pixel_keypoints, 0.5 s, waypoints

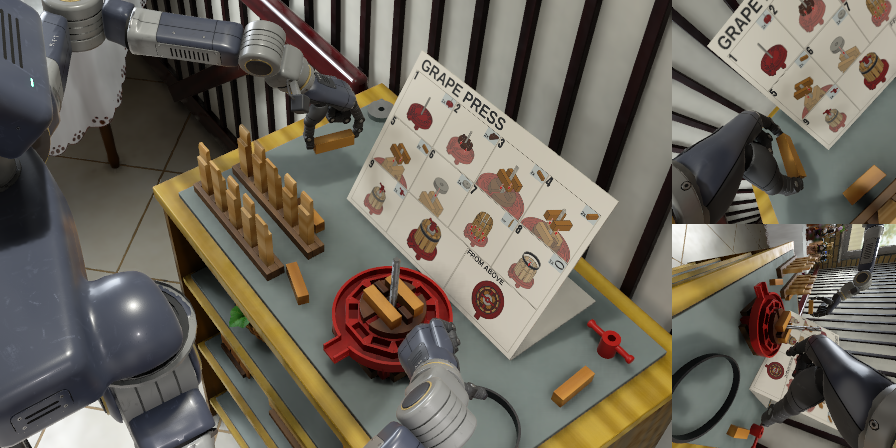R 158 192 1164, 59 17 79, -57 -60 56, 67, tips 15 -9 124, 15 102 125, 6 43 74, -10 40 66, -22 39 60. L -3 -153 1490, 0 66 75, -94 25 -23, 47, tips 15 -4 125, 15 -86 125, 6 -45 63, -10 -42 56, -22 -41 51. Base. Camera 1143, 0 -66 -75

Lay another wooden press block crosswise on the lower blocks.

R568702500633739501595677499t500500500i500501500m500500500r500500500l500500499 L526395398510485403538467405t501485500i501515499m500500500r500500500l500500500 B500500500
